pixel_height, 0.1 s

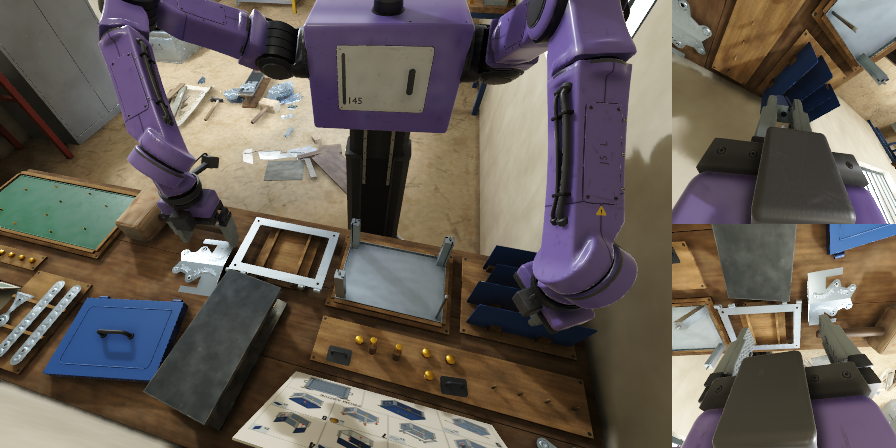R -288 523 391, 0 100 0, -99 0 14, 94. L 313 528 220, 22 96 15, -26 -9 96, 22. Base. Camera 765, -3 78 62, 100 4 0

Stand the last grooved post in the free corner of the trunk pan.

R209235241 L509292246517550513478 B500500500
